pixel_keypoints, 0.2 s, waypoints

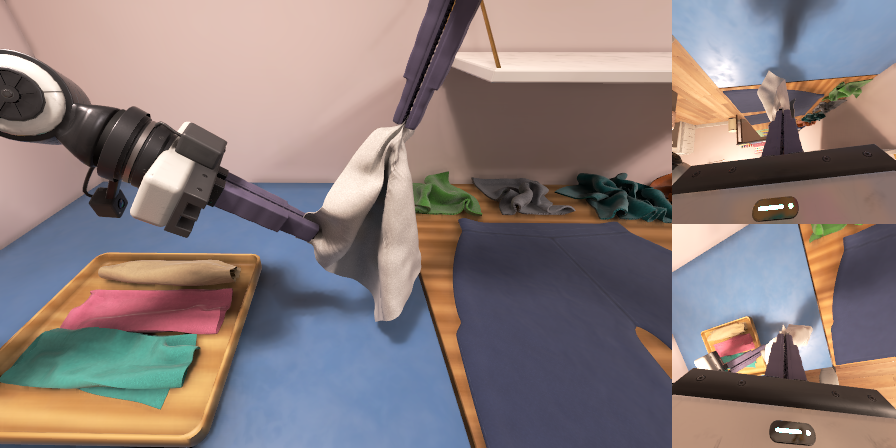R 79 -118 295, -19 66 72, 87 46 -19, 3. L -38 4 346, 78 39 49, -17 -61 77, 2. Base. Head 8 36. Camera 407, 0 -81 -59

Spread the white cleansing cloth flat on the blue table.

R644126495568331501589347489 L365412469460483487462503476 B500500500 E500500
